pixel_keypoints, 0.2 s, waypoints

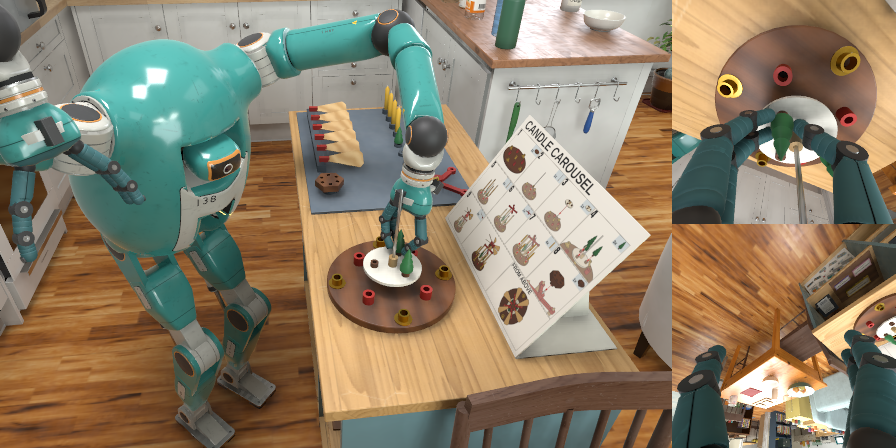R -323 -5 656, 27 87 40, 58 -48 66, 126, tips 0 -75 146, 12 74 147, -12 74 147. L 129 42 1030, -13 84 53, 60 49 -63, 18, tips 0 18 145, 12 -18 146, -12 -17 147. Base. Camera 728, 1 -80 -60

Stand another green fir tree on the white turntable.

L575452500566534505558525496t500495498i500505499m500505499 B500500500
